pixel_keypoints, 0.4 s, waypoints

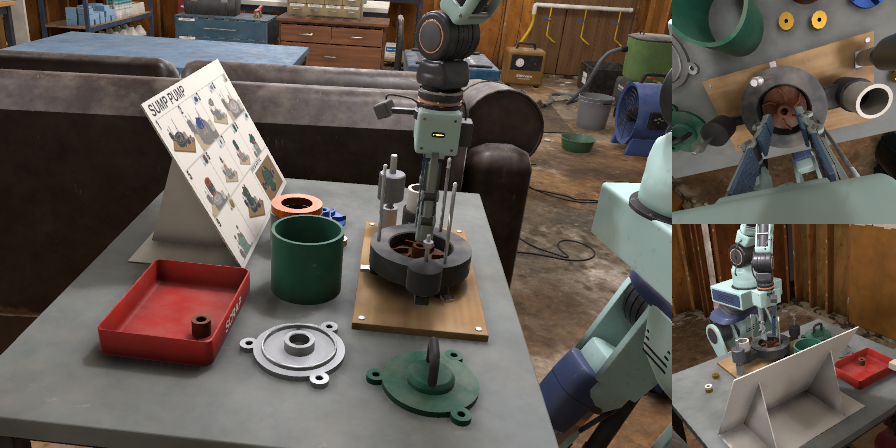R 138 -4 986, -6 91 40, 9 -40 91, 40. Base. Camera 481, 5 -91 -40

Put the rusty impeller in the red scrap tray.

R594409513586529513584506512 B500500500
